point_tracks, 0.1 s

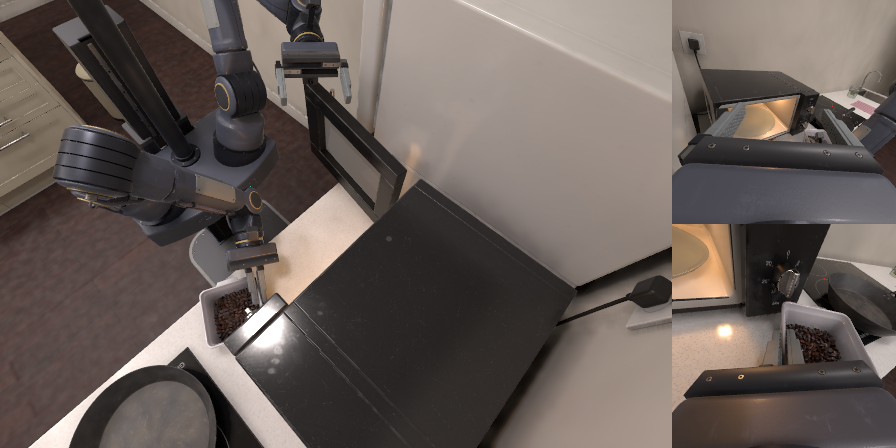R -177 171 741, 19 98 -6, -88 14 -44, 8. L -37 -240 603, 14 91 -39, -98 9 -16, 110. Camera 1699, -1 -46 -89
0: (249.4, 245.8, 0.748)
1: (264.2, 295.5, 0.747)
2: (252.2, 298.5, 0.734)
10: (308.0, 50.8, 0.649)
11: (280.2, 96.3, 0.592)
12: (348.8, 94.6, 0.613)

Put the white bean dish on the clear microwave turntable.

0: (249.5, 245.7, 0.749)
1: (262.6, 295.7, 0.746)
2: (254.1, 297.8, 0.737)
10: (308.0, 50.8, 0.650)
11: (280.2, 96.3, 0.593)
12: (348.9, 94.5, 0.613)
